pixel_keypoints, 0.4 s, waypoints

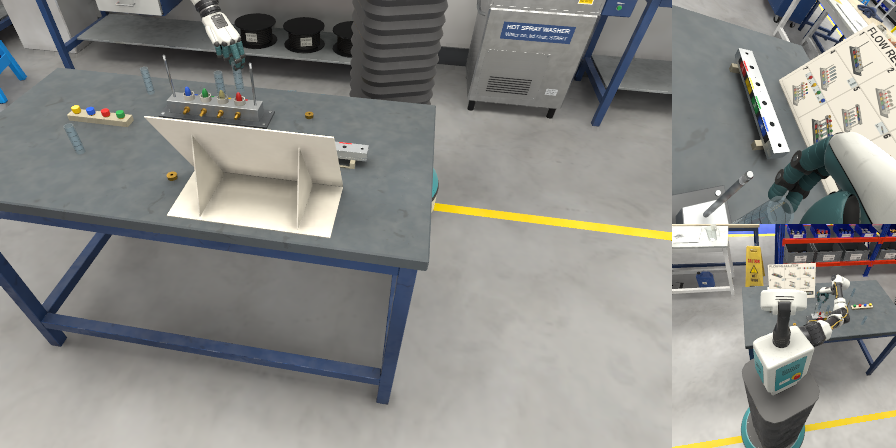R -293 -467 1325, 4 69 72, 61 56 -56, 18, tips 15 30 124, 24 64 125, 6 63 125, -10 43 56, -22 42 51. Base. Camera 1663, 1 -70 -71

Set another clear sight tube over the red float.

R388198515395257511399261517t501513497i499492498m500496499r500500500l500500500 B500500500
